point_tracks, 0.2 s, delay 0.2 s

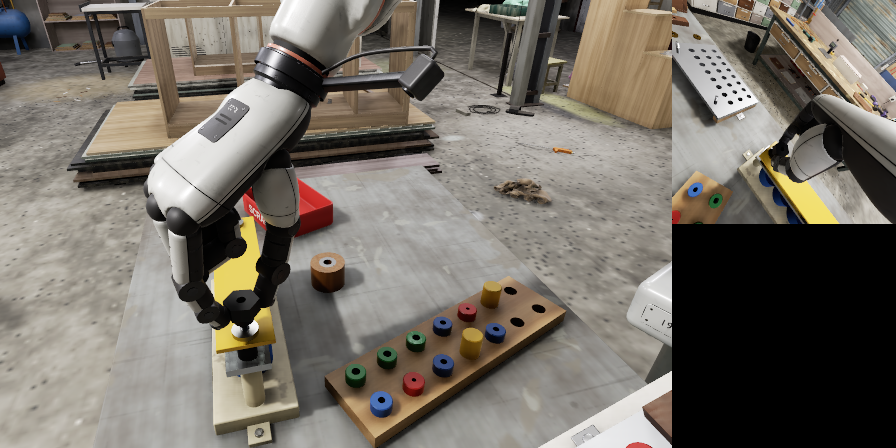R -89 71 418, 0 86 52, -80 31 -52, 11, tips 22 44 176, 22 89 178, 9 64 89, -15 61 79, -31 59 72. Base. Camera 1284, -1 -86 -52
0: (222.9, 182.9, 0.356)
1: (254.6, 292.3, 0.426)
2: (224.0, 305.8, 0.410)
3: (0.022, 0.044, 0.176)
4: (0.022, 0.089, 0.178)
5: (0.009, 0.064, 0.089)
6: (-0.015, 0.061, 0.079)
7: (-0.031, 0.059, 0.072)
base: (0.000, 0.000, 0.000)

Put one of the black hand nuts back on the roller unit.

0: (223.7, 190.5, 0.359)
1: (249.6, 300.2, 0.426)
2: (230.4, 308.8, 0.416)
3: (0.023, 0.056, 0.173)
4: (0.024, 0.076, 0.175)
5: (0.009, 0.063, 0.089)
